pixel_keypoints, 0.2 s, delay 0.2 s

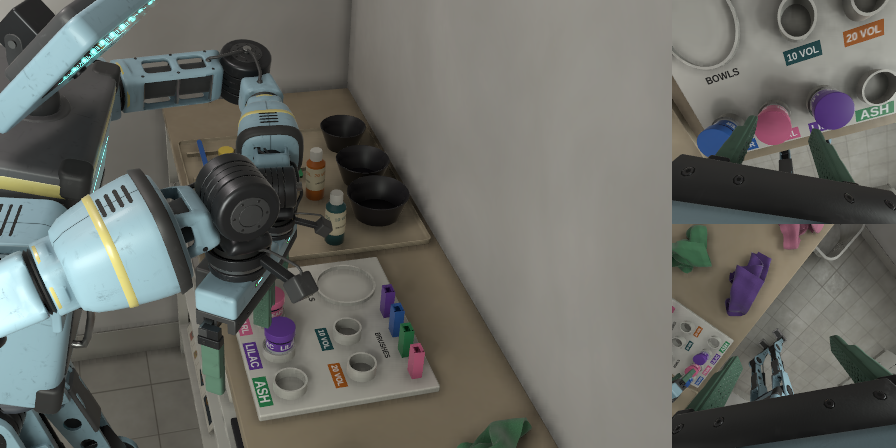R -110 142 1091, -4 81 58, -37 53 -77, 110. L -108 110 1710, -3 82 58, -26 55 -79, 65. Base. Camera 1194, 4 -81 -58

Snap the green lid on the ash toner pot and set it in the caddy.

R402560500 L432460547423558548442520544 B500500500
